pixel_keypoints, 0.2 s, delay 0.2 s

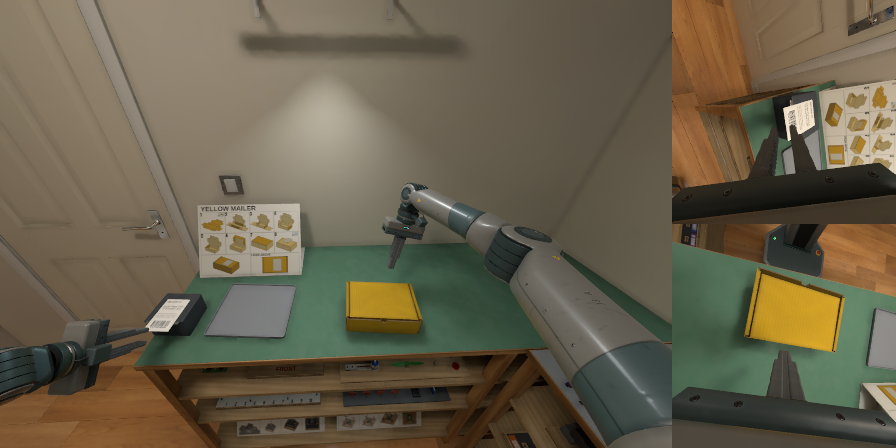R 197 144 802, -22 92 32, -98 -19 -11, 0. L -525 304 600, 1 24 97, 1 -97 24, 22. Base. Camera 680, 0 -86 -52

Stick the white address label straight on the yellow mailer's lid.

R564513500558559500550558499 L266685539 B500500500
